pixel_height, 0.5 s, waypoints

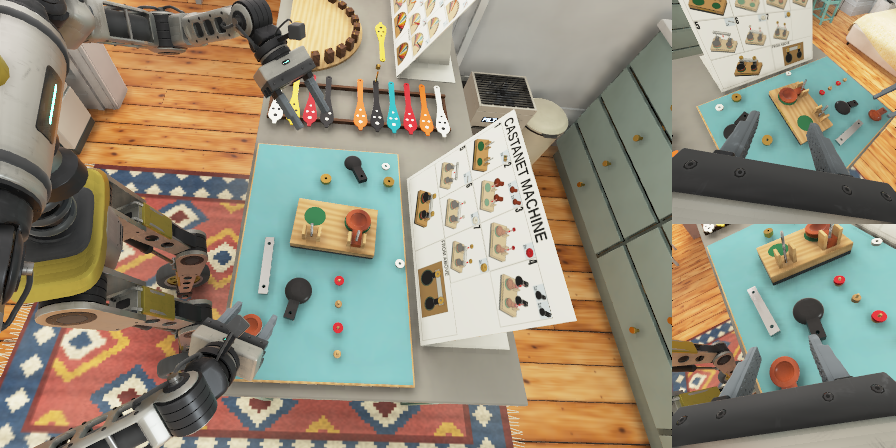R -98 667 156, 26 66 71, 94 -1 -34, 61. L -7 532 536, 57 57 -59, -72 0 -69, 61. Base. Camera 745, 7 88 47, 100 -8 0

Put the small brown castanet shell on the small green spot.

R246326062500500500500 L310115213 B499500500
